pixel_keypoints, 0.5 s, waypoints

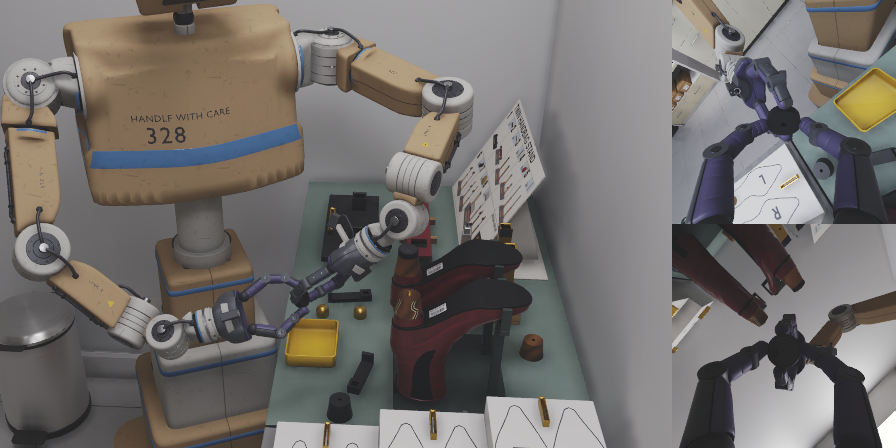R -69 131 1513, 96 -29 4, -29 -93 21, 32, tips 0 -24 146, 0 24 146. L -55 127 1506, -71 58 41, 52 3 85, 31, tips 0 24 145, 0 -24 146. Base. Camera 1106, 1 -86 -51

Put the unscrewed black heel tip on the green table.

R395640499462624500457595498t500517495i500477492 L517549500474605496463607504t500492498i500511497 B500500500
